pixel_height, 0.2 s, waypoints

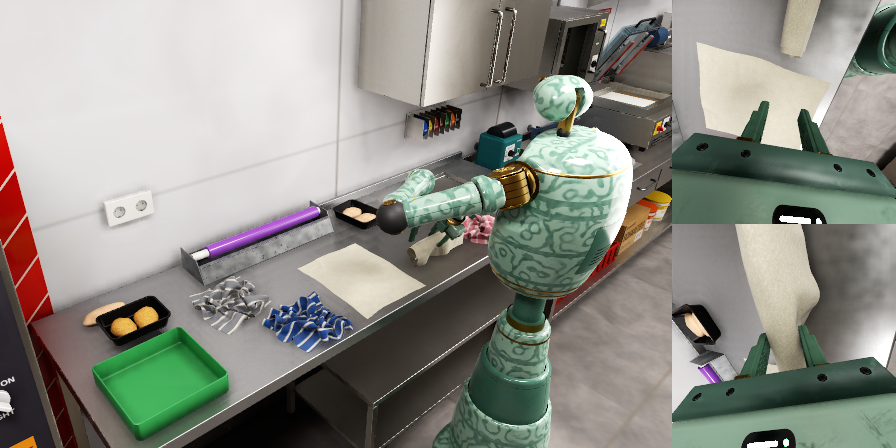R 395 1025 1771, -32 88 36, 58 48 -66, 40. L 261 928 1631, -11 99 13, 66 17 -73, 41. Base. Camera 1105, 1 48 88, 100 -3 0

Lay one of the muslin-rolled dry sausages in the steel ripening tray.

R436232103500500500497 L405233178 B500500500
